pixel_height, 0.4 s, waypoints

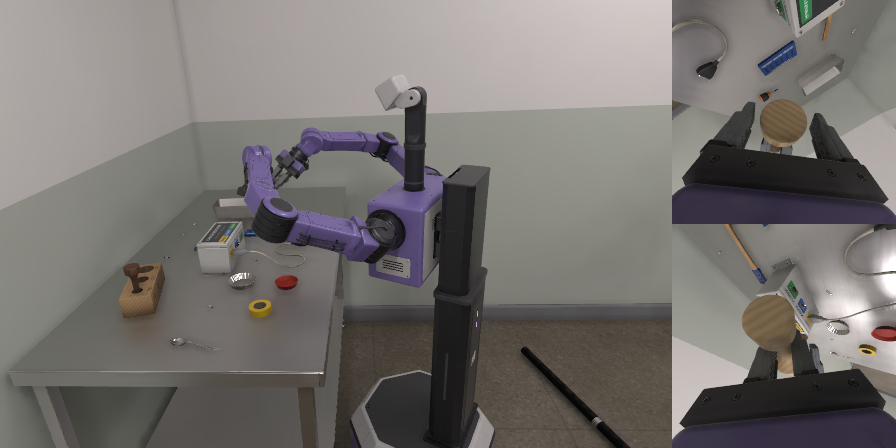R -245 441 1482, -70 65 -30, 71 57 -41, 23. L -274 440 1434, -12 67 73, -71 -57 42, 78. Base. Camera 677, -2 38 93, 100 4 0

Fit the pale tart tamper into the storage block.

R271184236500500500477 L261188236500500500466 B500500500
